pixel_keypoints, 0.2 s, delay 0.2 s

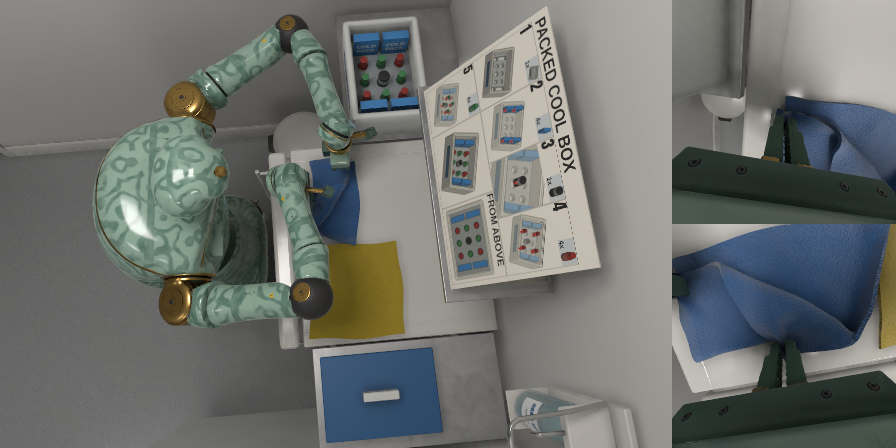R -72 -63 1296, 21 18 96, 9 97 -20, 7. L 18 -176 1318, 8 23 97, 3 97 -23, 4. Base. Camera 1277, 0 -21 -98

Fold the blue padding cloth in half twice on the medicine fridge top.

R460445486472453488473472486 L502375486506406488505398487 B500500500
